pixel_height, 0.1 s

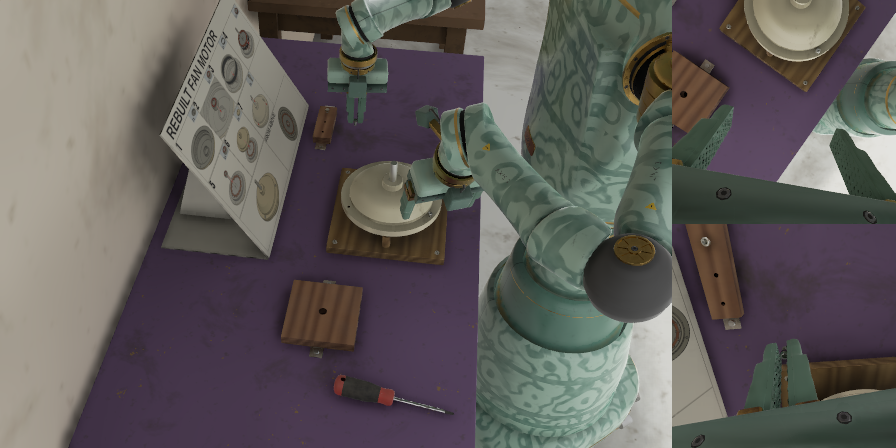R 41 996 1216, -1 100 0, 100 1 0, 8. L 157 863 844, -8 94 33, 97 -1 25, 90. Base. Camera 1090, 0 73 68, 100 0 0

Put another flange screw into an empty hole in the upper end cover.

R371123107500500499501 L436203226 B500500500
